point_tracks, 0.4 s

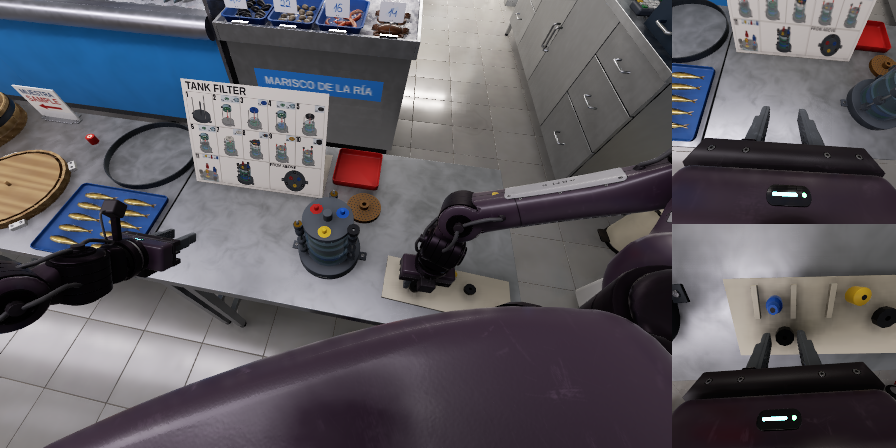R 201 153 702, 0 52 85, 99 15 -9, 37. L -336 27 599, 14 -22 96, 98 16 -10, 40. Base. Head -17 58. Camera 712, 0 -52 -85
0: (428.3, 265.1, 0.599)
1: (403.3, 281.9, 0.704)
2: (426.0, 285.7, 0.699)
10: (132.1, 253.9, 0.484)
11: (191.9, 237.7, 0.596)
12: (166.0, 233.1, 0.602)
base: (0.000, 0.000, 0.000)
head: (-0.295, 1.018)

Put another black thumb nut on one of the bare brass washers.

0: (426.8, 267.1, 0.609)
1: (402.4, 283.4, 0.714)
2: (424.8, 287.1, 0.709)
10: (132.0, 253.8, 0.484)
11: (191.8, 237.6, 0.597)
12: (166.0, 233.1, 0.603)
